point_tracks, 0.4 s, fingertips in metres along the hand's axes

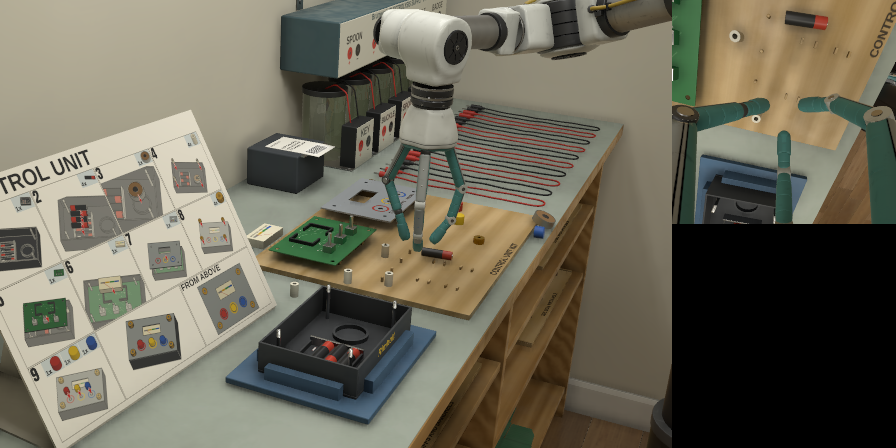R 124 20 1395, -5 93 37, 77 27 -58, 35, tips 0 -24 200, 21 12 199, -21 12 199. Base. Camera 616, 5 -93 -37
0: (425.2, 159.9, 1.350)
1: (403.3, 231.6, 1.411)
2: (433.7, 242.0, 1.379)
3 thumb: (0.000, -0.024, 0.200)
4 index: (0.021, 0.012, 0.199)
5 middle: (-0.021, 0.012, 0.199)
base: (0.000, 0.000, 0.000)

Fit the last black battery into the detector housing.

0: (444.9, 153.0, 1.414)
1: (436.6, 220.1, 1.485)
2: (439.1, 233.3, 1.434)
